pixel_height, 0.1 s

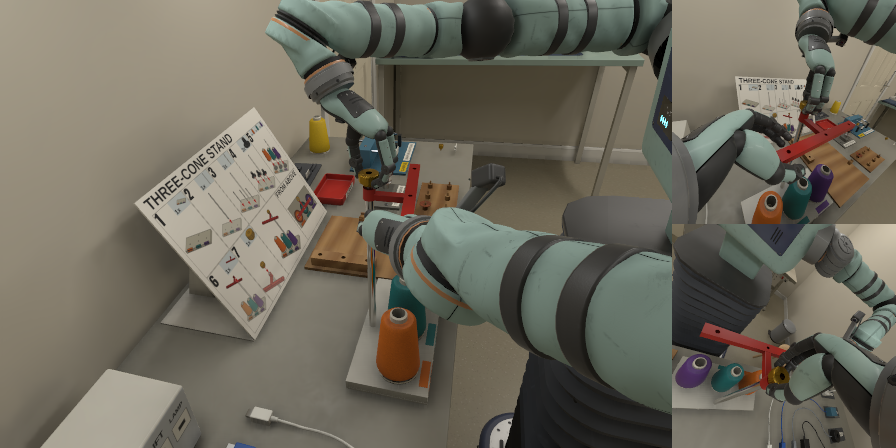R 27 280 537, 0 100 0, 70 0 -71, 21, tips 12 22 105, 20 55 105, 5 57 105. L 63 311 445, 37 57 73, 90 0 -45, 36, tips 13 -15 104, 20 -64 106, 5 -64 105. Base. Camera 587, -4 55 83, 100 7 0

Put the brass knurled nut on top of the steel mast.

R369173307500500500485t501511497i499495499m500494498 L404229276500500500501t500500501i501500500m500500500 B500500500
